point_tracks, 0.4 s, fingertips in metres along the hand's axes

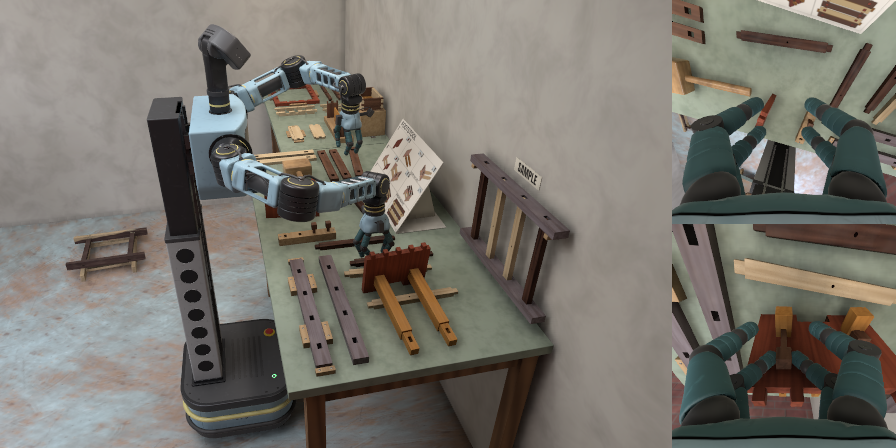R 116 89 1548, 4 91 42, 95 -16 27, 52, tips 18 -34 131, 19 34 131, -19 14 129, -19 -15 130. L 39 -266 1781, -5 78 62, 45 57 -68, 42, tips 19 29 131, 19 -29 131, -19 -29 131, -19 29 131. Base. Camera 1010, 0 -85 -53
0: (373.7, 215.9, 1.497)
1: (362.7, 254.9, 1.538)
2: (385.1, 250.6, 1.557)
3 thumb: (0.018, -0.034, 0.131)
4 index: (0.019, 0.034, 0.131)
5 middle: (-0.019, 0.014, 0.129)
6 ring: (-0.019, -0.015, 0.130)
10: (348.8, 113.4, 1.707)
11: (350.6, 149.7, 1.760)
12: (342.2, 141.2, 1.802)
13 thumb: (0.019, 0.029, 0.131)
14 index: (0.019, -0.029, 0.131)
15 middle: (-0.019, -0.029, 0.131)
16 ring: (-0.019, 0.029, 0.131)
base: (0.000, 0.000, 0.000)

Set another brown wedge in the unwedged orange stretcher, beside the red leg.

0: (373.6, 218.5, 1.502)
1: (362.6, 257.2, 1.543)
2: (385.1, 252.9, 1.562)
5 middle: (-0.019, -0.002, 0.122)
6 ring: (-0.019, 0.001, 0.123)
10: (348.8, 113.4, 1.707)
11: (350.6, 149.7, 1.760)
12: (342.2, 141.2, 1.803)
